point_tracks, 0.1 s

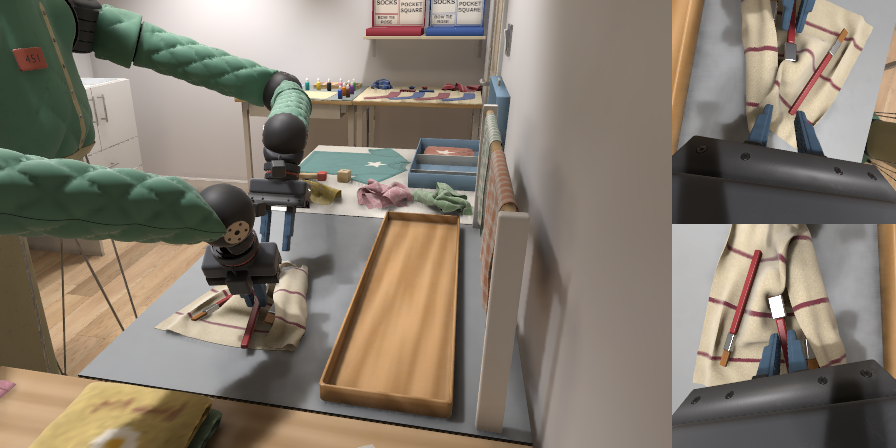R -133 124 899, 11 65 75, 99 -5 -10, 11. L -115 38 1021, -8 100 -5, -98 -7 20, 31. Base. Camera 494, -1 -93 -38
0: (237.6, 253.4, 0.810)
1: (246.1, 297.7, 0.901)
2: (264.4, 297.1, 0.898)
10: (280.1, 180.4, 1.027)
11: (261.8, 242.1, 1.027)
12: (287.5, 244.2, 1.016)
base: (0.000, 0.000, 0.000)

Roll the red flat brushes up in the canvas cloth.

0: (237.6, 253.3, 0.810)
1: (248.9, 297.5, 0.901)
2: (261.4, 297.0, 0.898)
10: (280.7, 180.3, 1.026)
11: (262.3, 242.0, 1.026)
12: (287.9, 244.2, 1.014)
